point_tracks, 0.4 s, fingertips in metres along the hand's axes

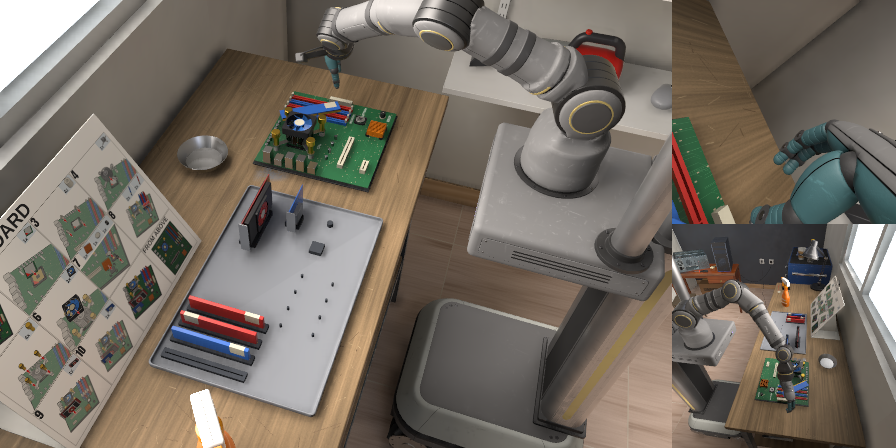R 0 -332 1421, 9 64 76, -4 -76 64, 42, tips 13 12 105, 20 67 106, 6 67 105. Base. Camera 926, 3 -65 -76
0: (330.0, 28.0, 1.329)
1: (335.6, 83.4, 1.401)
2: (334.4, 66.4, 1.441)
3 thumb: (0.013, 0.012, 0.105)
4 index: (0.020, 0.067, 0.106)
5 middle: (0.006, 0.067, 0.105)
base: (0.000, 0.000, 0.000)

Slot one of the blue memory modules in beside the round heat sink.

0: (312.0, 54.3, 1.289)
1: (314.9, 109.1, 1.366)
2: (307.6, 90.4, 1.402)
4 index: (0.020, 0.067, 0.105)
